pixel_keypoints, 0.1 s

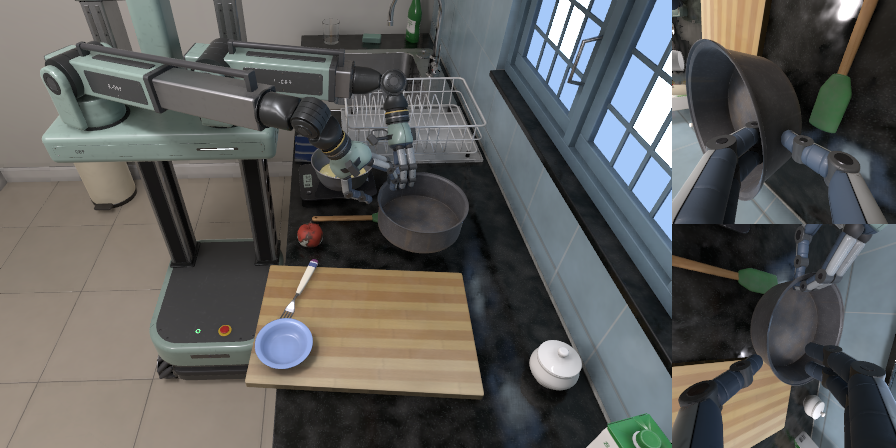R 95 -76 1016, 58 51 63, 79 -53 -30, 46, tips 0 -32 146, 12 31 147, -12 31 147. L 173 -105 1153, 13 98 14, -17 -11 98, 0, tips 0 5 143, 12 -12 147, -12 -11 146. Camera 1689, -1 -73 -69

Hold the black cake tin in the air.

R511399499527461500554433498t500500500i500500500m500500500 L562364500566436499568436499t500482491i500528483m500525485
